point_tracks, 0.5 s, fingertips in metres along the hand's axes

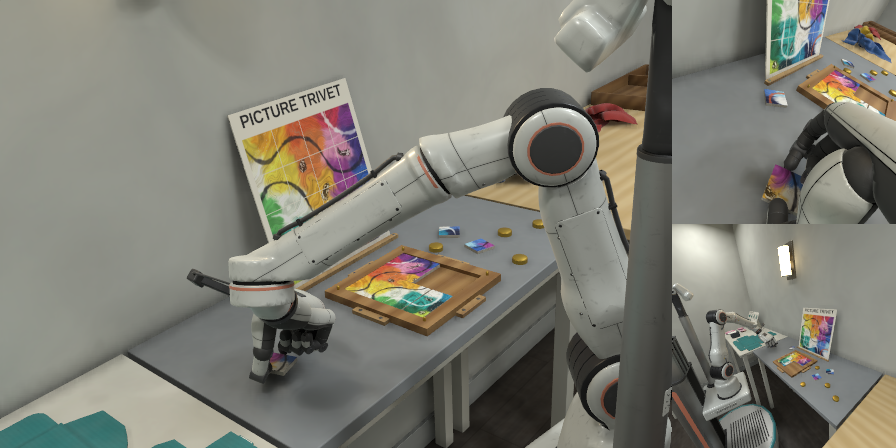R -101 235 1217, -15 86 49, 43 -39 81, 24, tips 24 33 155, 24 96 157, 9 62 98, -14 58 87, -30 57 79. Base. Camera 1528, -8 -91 -40
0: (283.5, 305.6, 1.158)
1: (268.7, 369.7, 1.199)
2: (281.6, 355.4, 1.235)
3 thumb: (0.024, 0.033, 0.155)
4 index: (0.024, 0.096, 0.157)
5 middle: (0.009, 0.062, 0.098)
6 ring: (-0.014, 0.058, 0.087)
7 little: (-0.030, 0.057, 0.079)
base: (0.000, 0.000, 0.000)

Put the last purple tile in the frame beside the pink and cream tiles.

0: (334.9, 266.2, 1.215)
1: (321.2, 325.3, 1.267)
2: (329.6, 317.1, 1.289)
3 thumb: (0.024, 0.044, 0.152)
4 index: (0.026, 0.085, 0.153)
5 middle: (0.009, 0.063, 0.092)
6 ring: (-0.014, 0.060, 0.082)
7 little: (-0.030, 0.059, 0.074)
